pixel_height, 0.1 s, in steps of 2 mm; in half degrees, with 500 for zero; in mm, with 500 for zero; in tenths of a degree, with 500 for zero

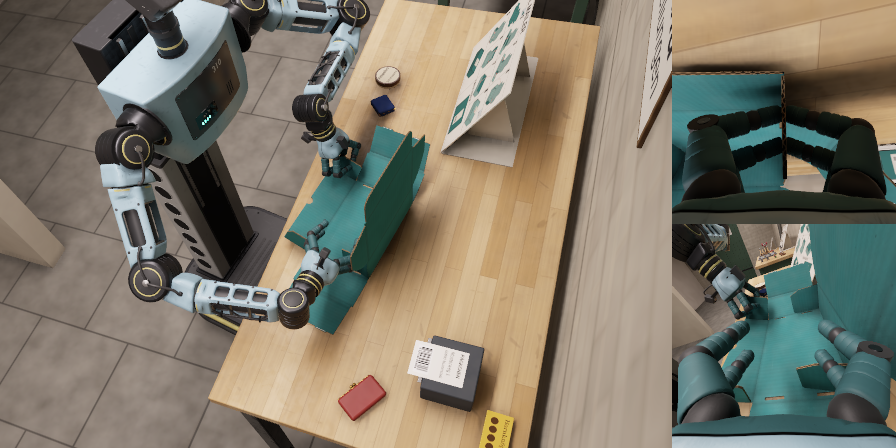R -117 1211 739, 42 20 89, 85 26 -46, 70, tips 19 -43 129, 19 43 129, -19 44 129, -19 -43 129. L -99 1278 990, 33 93 -15, 49 -4 87, 0, tips 19 6 108, 19 -7 108, -19 -6 107, -19 6 107. Base. Camera 2119, -9 84 54, 99 10 0

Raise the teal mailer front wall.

R339239451501500502501t500500499i500500500m500515498r500500499 L351169422512500522500t500492493i500512490m500513489r500487489 B500500500
